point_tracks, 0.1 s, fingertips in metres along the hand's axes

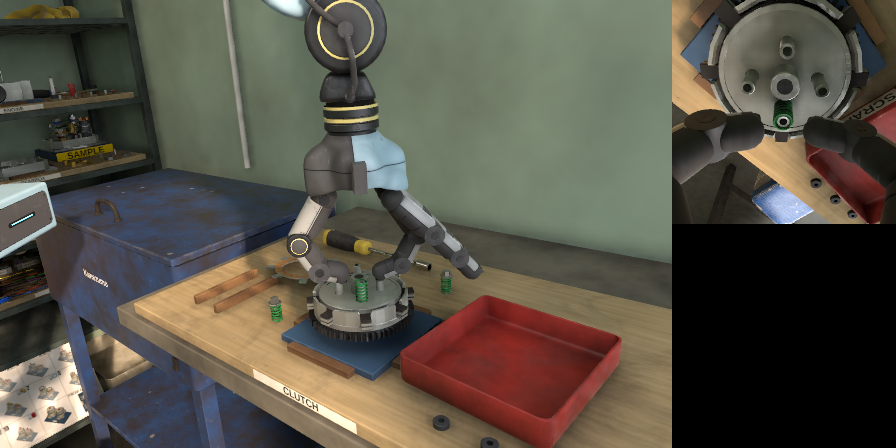R 30 64 619, 7 95 32, 100 -9 3, 26, tips 0 -26 157, 30 125 157, 0 24 161, -30 125 157. Camera 371, -7 -94 -32
0: (354.1, 179.1, 0.581)
1: (340.9, 278.3, 0.619)
2: (379.3, 274.8, 0.620)
3 thumb: (0.000, -0.026, 0.157)
4 index: (0.030, 0.125, 0.157)
5 middle: (0.000, 0.024, 0.161)
6 ring: (-0.030, 0.125, 0.157)

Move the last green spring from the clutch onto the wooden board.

0: (354.6, 190.4, 0.586)
1: (341.5, 288.2, 0.623)
2: (380.1, 284.6, 0.624)
5 middle: (0.000, 0.024, 0.160)
6 ring: (-0.030, 0.125, 0.158)
